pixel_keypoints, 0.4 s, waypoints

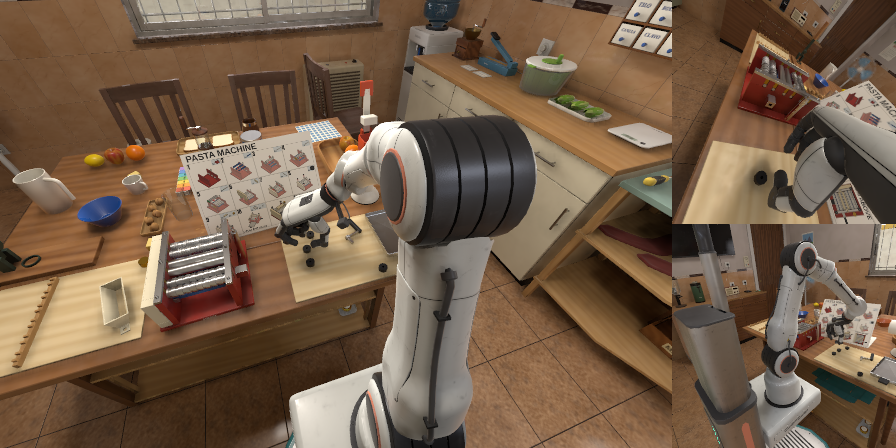R -94 64 815, -1 69 72, -99 -8 6, 20, tips 24 36 155, 24 93 156, 9 62 105, -14 57 94, -30 56 84. Base. Head -18 46. Camera 725, 0 -70 -72

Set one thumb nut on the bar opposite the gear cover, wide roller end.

R471510560478548555469548554t501504501i500499501m500501500r499500500l500500501 B500500500 E501500
